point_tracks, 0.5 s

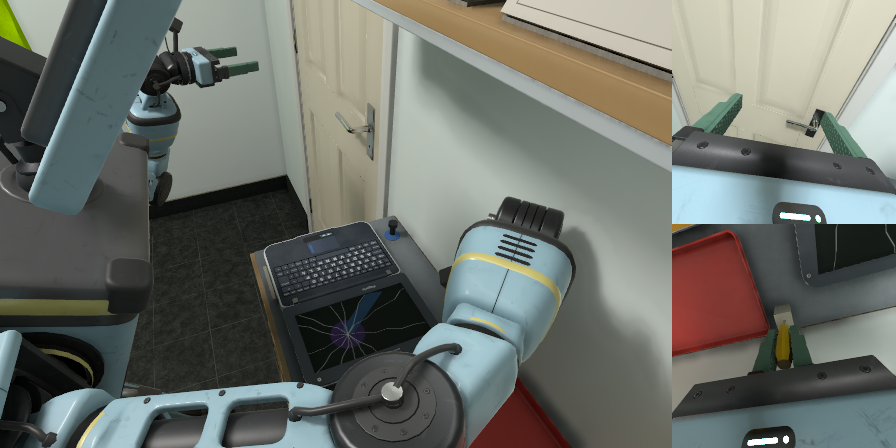R 244 163 637, 5 75 66, -33 -61 72, 19. L -219 -385 945, 83 -33 45, 56 54 -63, 110. Base. Camera 663, -3 -76 -65
0: (507.6, 276.2, 0.558)
1: (497.3, 336.8, 0.623)
2: (482.5, 317.2, 0.651)
10: (190.0, 65.8, 0.890)
11: (253.0, 66.1, 0.904)
12: (229.8, 50.3, 0.985)
base: (0.000, 0.000, 0.000)

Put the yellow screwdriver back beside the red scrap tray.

0: (505.7, 282.8, 0.567)
1: (499.7, 347.4, 0.625)
2: (477.3, 317.2, 0.668)
10: (189.9, 65.8, 0.890)
11: (252.9, 66.0, 0.904)
12: (229.7, 50.3, 0.985)
